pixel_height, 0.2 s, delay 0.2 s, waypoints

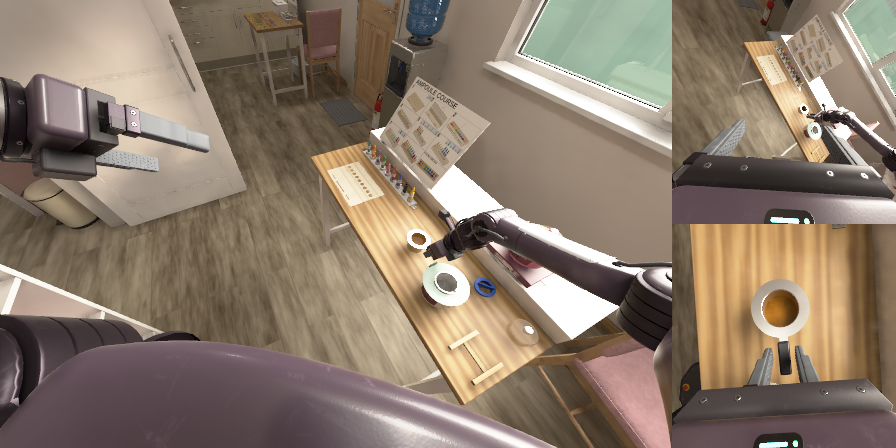R 328 705 413, -14 94 30, 90 -1 43, 31. L -218 193 262, 47 69 55, 88 -44 -21, 110. Base. Camera 769, 0 80 60, 100 0 0

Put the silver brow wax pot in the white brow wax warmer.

R431251064500500501469 L170152576 B500500500
